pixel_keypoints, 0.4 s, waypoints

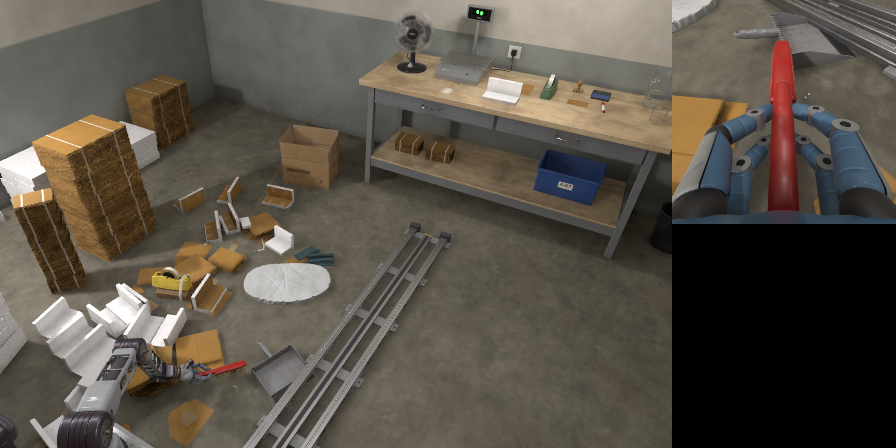R -625 734 2448, 74 26 62, 42 55 -72, 15, tips 18 -16 146, 18 15 146, -18 4 145, -18 -5 146. Base. Camera 2169, 0 -79 -61

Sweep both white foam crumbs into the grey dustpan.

R350719503372720500373724505t500529485i497458471m500463470r500538471 B500511500
